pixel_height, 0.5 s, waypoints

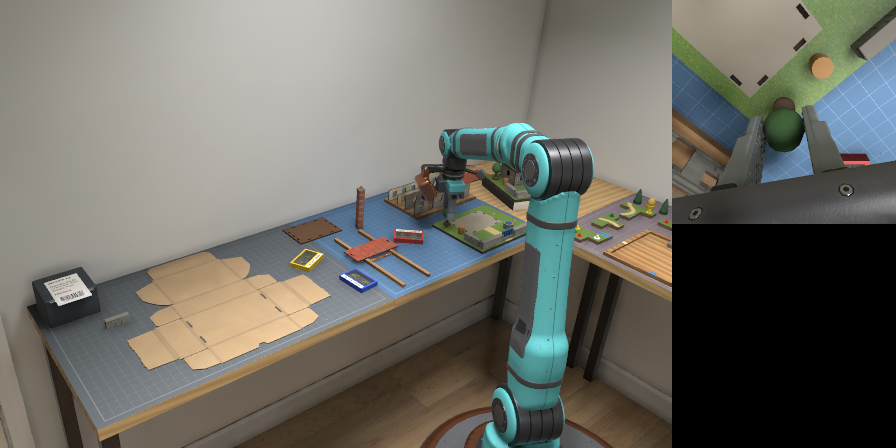R 362 885 1743, 0 100 0, 13 0 -99, 32. Base. Camera 942, 1 47 88, 100 -3 0

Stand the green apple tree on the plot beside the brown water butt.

R447214050500500500491 B500500500
